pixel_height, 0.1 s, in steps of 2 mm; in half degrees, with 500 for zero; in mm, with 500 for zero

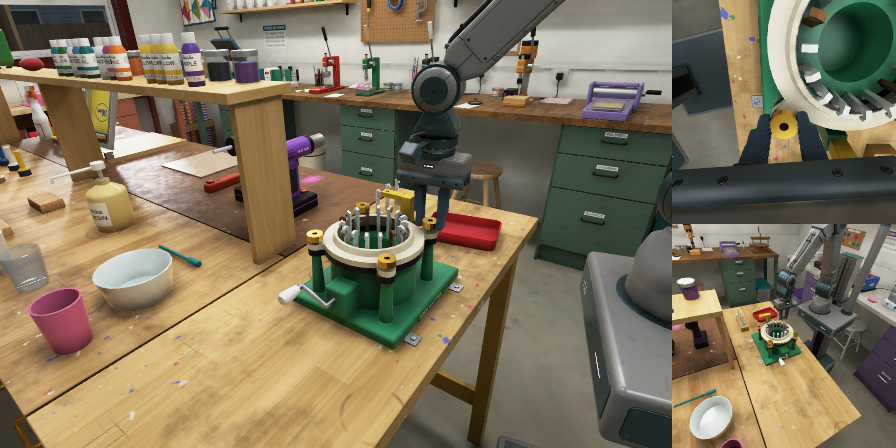R 152 309 623, 0 100 0, -84 0 54, 26. Camera 1312, -2 44 90, 100 4 0

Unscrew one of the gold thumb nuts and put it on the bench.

R429219502500436500474
